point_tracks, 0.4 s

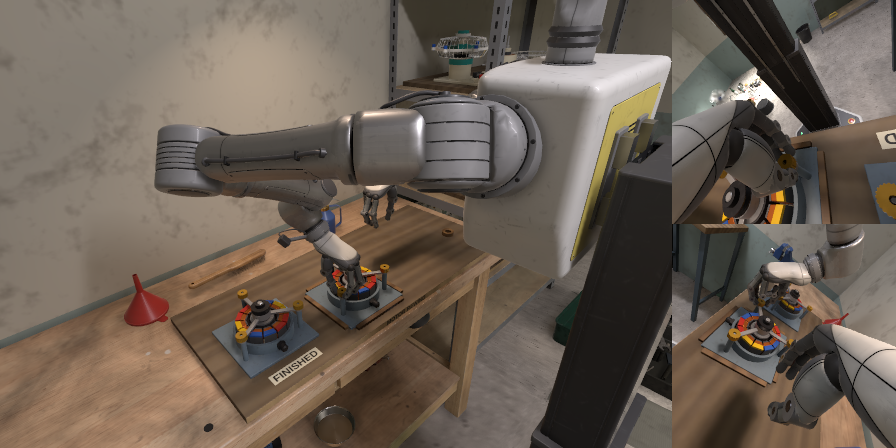R 131 -14 1155, 4 88 47, -80 31 -51, 40, tips 14 22 134, 25 79 136, 6 79 135, -11 44 71. L 14 163 978, 5 87 48, -92 -16 37, 16, tips 16 -34 134, 26 -65 135, 6 -68 135, -11 -46 60. Base. Camera 709, -4 -88 -47
0: (380.6, 179.8, 1.099)
1: (387.7, 215.1, 1.171)
2: (372.4, 221.5, 1.140)
3: (0.014, 0.022, 0.134)
4: (0.025, 0.079, 0.136)
5: (0.006, 0.079, 0.135)
6: (-0.011, 0.044, 0.071)
10: (338.5, 248.1, 0.920)
11: (333.8, 287.6, 0.985)
12: (347.4, 290.9, 0.972)
13: (0.016, -0.034, 0.134)
14: (0.026, -0.065, 0.135)
15: (0.006, -0.068, 0.135)
16: (-0.011, -0.046, 0.060)
base: (0.000, 0.000, 0.000)

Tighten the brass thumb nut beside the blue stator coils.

0: (381.1, 179.8, 1.099)
1: (388.0, 215.1, 1.171)
2: (372.8, 221.4, 1.140)
5: (0.007, 0.079, 0.135)
10: (339.4, 247.2, 0.922)
11: (340.0, 286.1, 0.988)
12: (342.4, 291.3, 0.969)
13: (0.016, -0.050, 0.129)
14: (0.025, -0.056, 0.132)
15: (0.006, -0.060, 0.132)
